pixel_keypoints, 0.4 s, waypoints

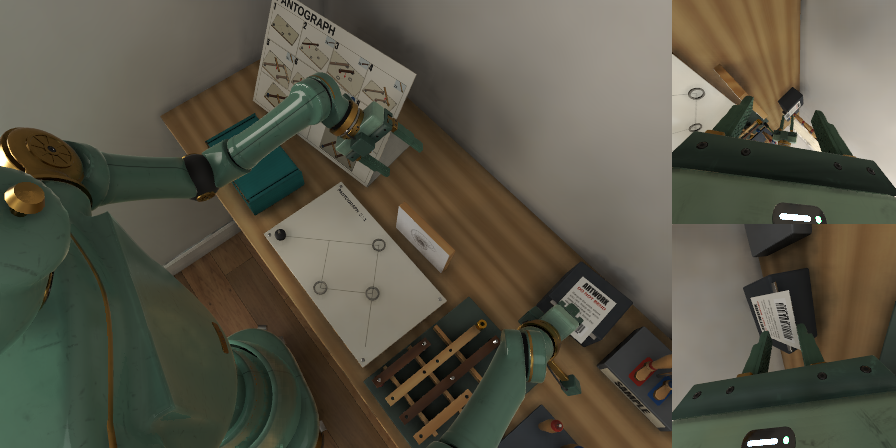R 433 177 845, 68 -14 72, -43 72 54, 36. L 127 -131 882, 78 44 43, 61 -44 -65, 82. Base. Camera 955, -6 -43 -90

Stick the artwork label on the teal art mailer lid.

R704667498729632510723641487 L517352500 B500500500
